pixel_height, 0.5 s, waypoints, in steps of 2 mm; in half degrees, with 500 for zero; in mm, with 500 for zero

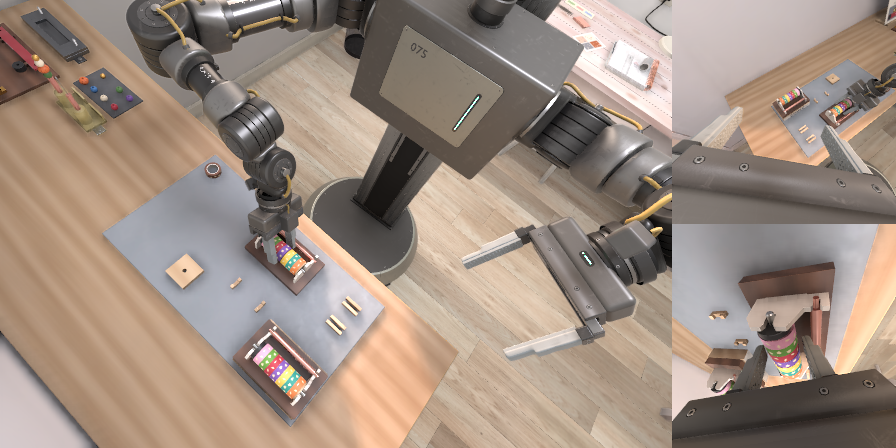R 6 706 256, 16 87 -47, 63 27 73, 50. L 261 373 85, -72 64 -26, -11 27 96, 110. Camera 1566, 16 89 42, 98 -18 0

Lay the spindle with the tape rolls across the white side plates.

R281228461 L492301597
